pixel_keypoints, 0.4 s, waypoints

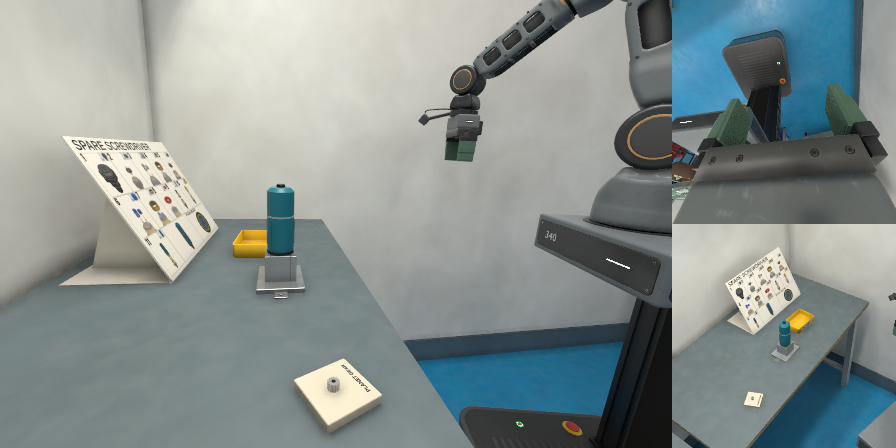R 333 -184 831, -4 97 23, 5 -23 97, 94. Base. Camera 259, 4 -97 -23

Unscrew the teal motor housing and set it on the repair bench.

B509500502
